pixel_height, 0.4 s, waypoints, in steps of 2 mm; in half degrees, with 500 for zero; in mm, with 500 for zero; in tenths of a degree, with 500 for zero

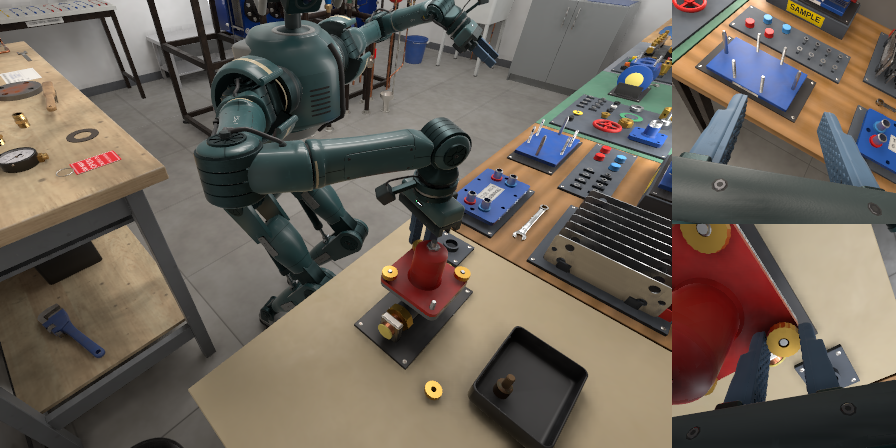R 163 456 453, 2 100 1, -45 0 89, 25. L 458 307 1065, 76 55 -35, -42 1 -91, 60. Base. Camera 1354, 1 67 74, 100 -1 0

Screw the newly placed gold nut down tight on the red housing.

R420243449500500500515 L491058523 B500500500
